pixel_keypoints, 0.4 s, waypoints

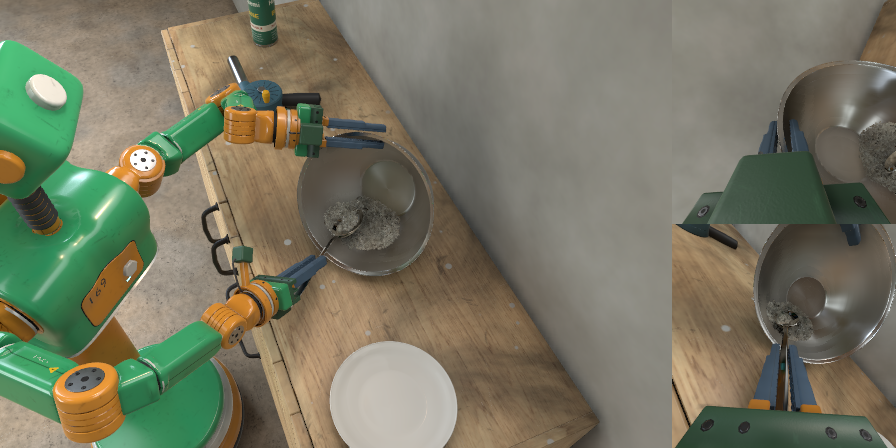R -37 67 979, 56 -36 75, 81 2 -59, 12. L 70 -148 933, 98 5 18, -11 94 33, 16. Camera 878, 0 -60 -80

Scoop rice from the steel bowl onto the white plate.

R422590495456537494469543502 L470359499539377496540358502
